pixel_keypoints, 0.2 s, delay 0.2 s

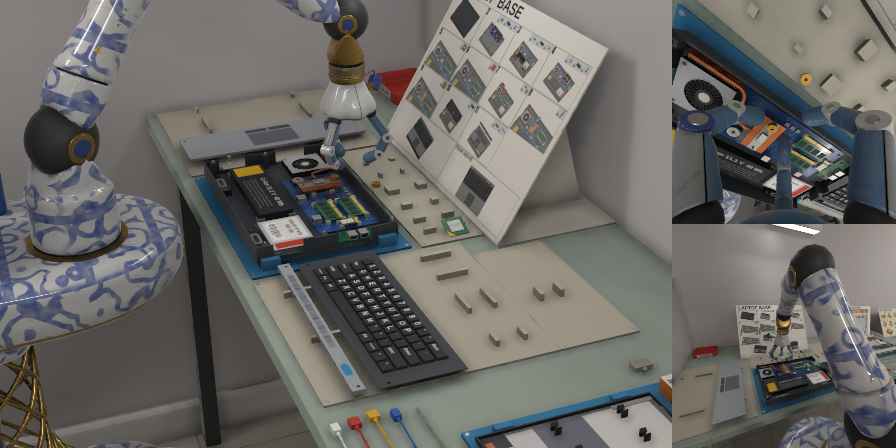R 23 -105 1904, 3 89 46, 47 39 -79, 46, tips 0 -31 133, 27 15 133, -27 15 133. Base. Camera 832, -3 -89 -46

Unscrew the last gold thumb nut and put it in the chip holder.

R502310497508398497501420497t500501501i500500500m500500500
